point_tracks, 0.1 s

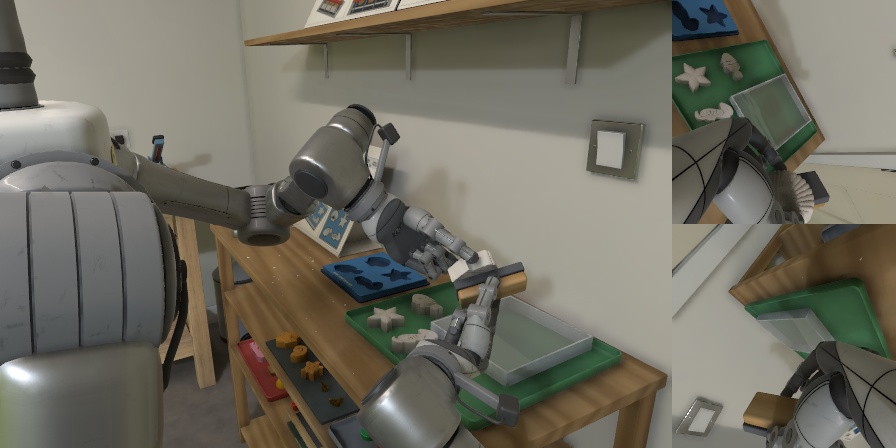R 204 90 641, 46 -78 41, 26 57 78, 19, tips 15 28 133, 16 78 135, 7 49 68, -11 46 60. L 178 52 659, 77 45 -44, -23 -45 -86, 31, tips 13 -18 134, 16 -82 135, 7 -49 67, -11 -46 60. Base. Camera 480, -4 -95 -31
0: (459.3, 376.5, 0.591)
1: (492.1, 285.0, 0.625)
2: (492.6, 298.8, 0.656)
3: (0.015, 0.028, 0.133)
4: (0.016, 0.078, 0.135)
5: (0.007, 0.049, 0.068)
6: (-0.011, 0.046, 0.060)
10: (393.8, 221.5, 0.712)
11: (468.1, 254.7, 0.637)
12: (468.0, 269.3, 0.681)
13: (0.013, -0.018, 0.134)
14: (0.016, -0.082, 0.135)
15: (0.007, -0.049, 0.067)
16: (-0.011, -0.046, 0.060)
base: (0.000, 0.000, 0.000)

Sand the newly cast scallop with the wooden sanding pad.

0: (460.1, 374.3, 0.592)
1: (493.2, 286.0, 0.633)
2: (493.4, 294.6, 0.651)
3: (0.026, 0.057, 0.123)
4: (0.021, 0.044, 0.123)
5: (0.007, 0.049, 0.069)
6: (-0.011, 0.046, 0.061)
10: (417.2, 216.1, 0.707)
11: (494.2, 251.8, 0.639)
12: (492.9, 262.4, 0.670)
13: (0.021, -0.052, 0.125)
14: (0.020, -0.048, 0.125)
15: (0.007, -0.048, 0.068)
16: (-0.011, -0.046, 0.061)
